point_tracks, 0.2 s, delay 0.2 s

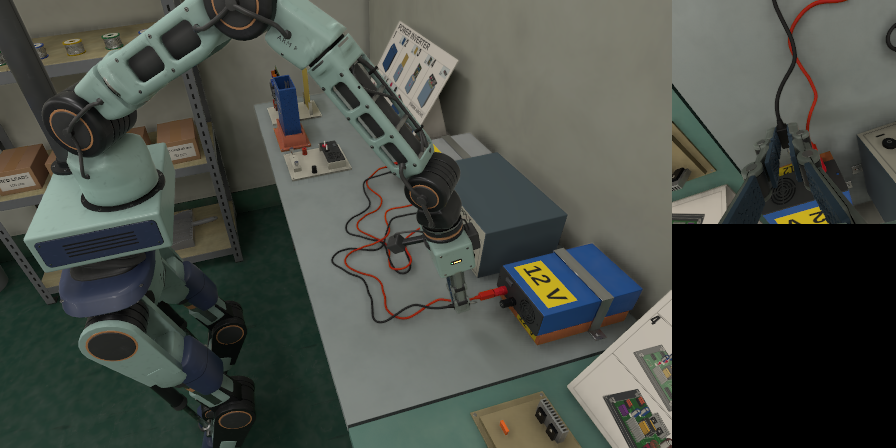R 229 139 832, 31 72 62, -14 -61 78, 12. Base. Camera 731, -7 -78 -63
0: (448.1, 254.4, 0.758)
1: (461.2, 304.2, 0.820)
2: (455.1, 291.5, 0.845)
base: (0.000, 0.000, 0.000)

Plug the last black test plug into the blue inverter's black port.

0: (462.9, 258.0, 0.770)
1: (473.6, 302.8, 0.840)
2: (468.5, 295.2, 0.855)
